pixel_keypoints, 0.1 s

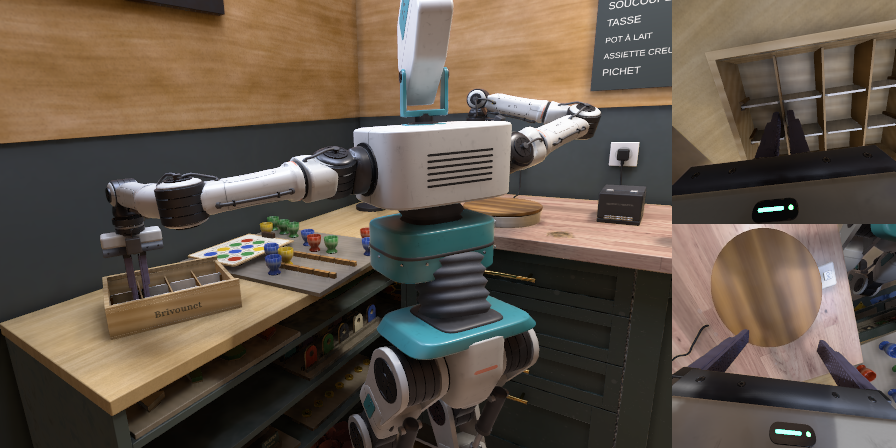R 461 -143 1452, 5 97 25, -92 14 -37, 128. L -475 178 1077, 5 97 25, 88 -16 45, 14. Base. Camera 457, -5 -97 -25

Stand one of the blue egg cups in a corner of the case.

R639379500 L297528497 B500500500
